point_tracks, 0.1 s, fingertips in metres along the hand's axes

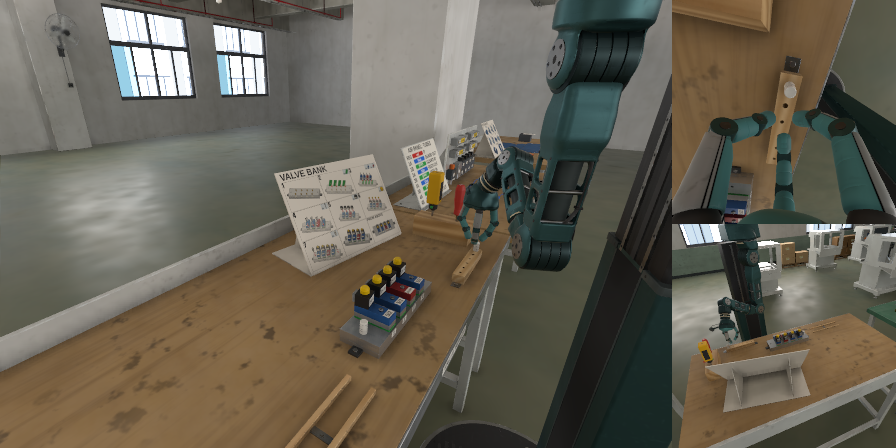R 407 37 990, 0 93 38, 58 31 -75, 24, tips 0 -20 153, 18 10 152, -18 10 153. Base. Camera 493, 1 -93 -38
0: (480.9, 196.5, 0.945)
1: (467.4, 233.3, 1.007)
2: (481.0, 238.3, 0.974)
3 thumb: (0.000, -0.020, 0.153)
4 index: (0.018, 0.010, 0.152)
5 middle: (-0.018, 0.010, 0.153)
base: (0.000, 0.000, 0.000)

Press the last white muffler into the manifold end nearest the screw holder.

0: (484.4, 196.2, 0.975)
1: (471.8, 231.9, 1.037)
2: (483.5, 237.2, 1.001)
4 index: (0.018, 0.011, 0.152)
5 middle: (-0.017, 0.011, 0.153)
